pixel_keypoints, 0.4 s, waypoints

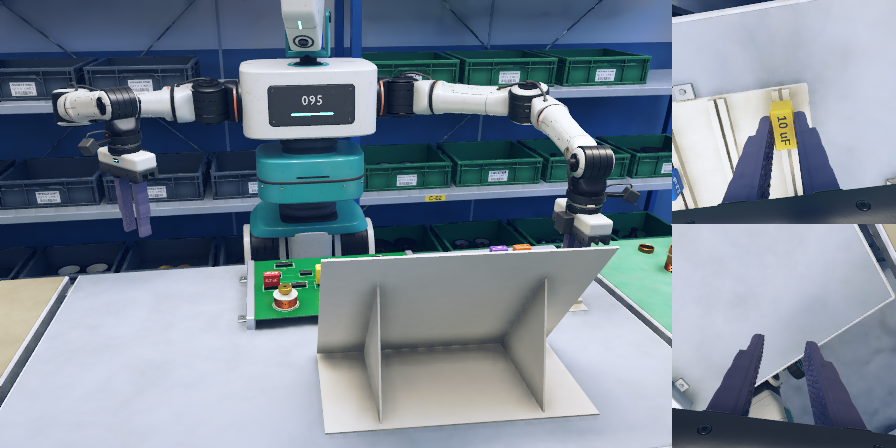R -417 7 1160, 0 92 39, -81 -23 54, 40. L 472 124 1121, 0 92 40, 14 39 -91, 21. Base. Camera 1423, 0 -92 -40

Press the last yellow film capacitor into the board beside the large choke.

R294422500311509500293499500 L739486489732572498727565481 B500500500
